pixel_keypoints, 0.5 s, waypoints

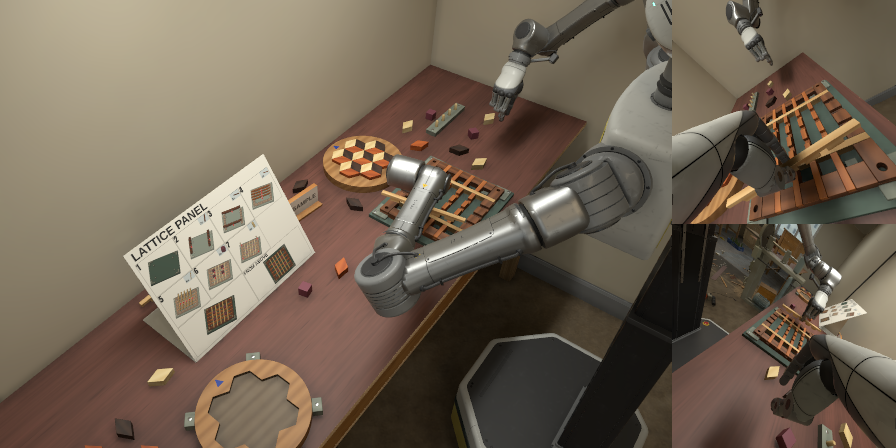R 507 -330 1757, -1 73 69, -61 54 -58, 10, tips 15 32 134, 17 70 135, 7 47 80, -11 43 71. L 232 -51 1565, 4 67 75, -45 68 -58, 0, tips 17 -40 133, 18 -60 135, 7 -49 68, -12 -47 60. Base. Camera 1966, -2 -70 -71

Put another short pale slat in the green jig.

R675282500t500500500i500500500m500500500r500500500 L602411530598463529601457527t505460477i510544471m500500500r500500500 B500500500
